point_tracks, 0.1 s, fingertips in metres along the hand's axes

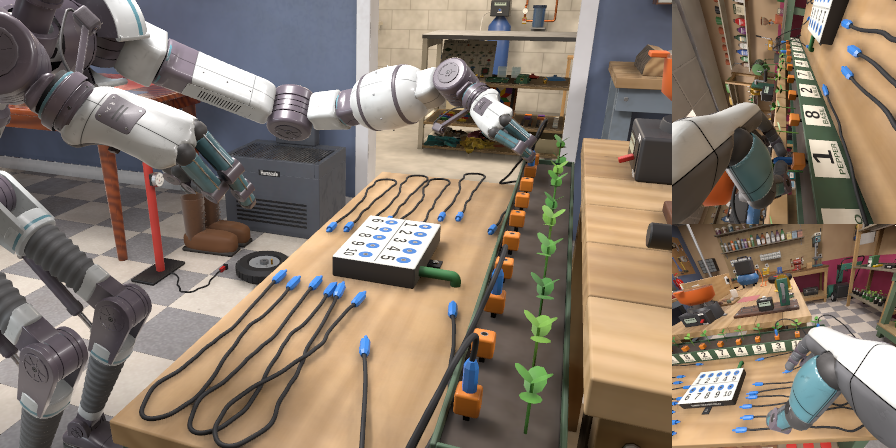R -145 -42 697, 39 52 76, 81 20 -56, 50, tips 22 10 154, 21 106 154, 9 55 93. L 390 -129 1153, 74 67 -6, 19 -12 97, 0, tips 21 -43 133, 27 -70 137, 9 -56 79. Base. Camera 409, 0 -93 -37
0: (149.3, 121.2, 0.606)
1: (193.5, 182.5, 0.716)
2: (234.1, 192.4, 0.677)
3 thumb: (0.022, 0.010, 0.154)
4 index: (0.021, 0.106, 0.154)
5 middle: (0.009, 0.055, 0.093)
10: (487.2, 117.3, 1.160)
11: (532.6, 157.5, 1.162)
12: (534.0, 157.6, 1.143)
13 thumb: (0.021, -0.043, 0.133)
14 index: (0.027, -0.070, 0.137)
15 middle: (0.009, -0.056, 0.079)
base: (0.000, 0.000, 0.000)

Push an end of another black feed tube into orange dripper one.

0: (149.0, 121.1, 0.606)
1: (193.0, 182.5, 0.716)
2: (233.9, 192.4, 0.677)
10: (486.0, 115.1, 1.161)
11: (531.5, 155.2, 1.163)
12: (532.9, 155.3, 1.143)
13 thumb: (0.021, -0.041, 0.133)
14 index: (0.027, -0.071, 0.137)
15 middle: (0.009, -0.055, 0.079)
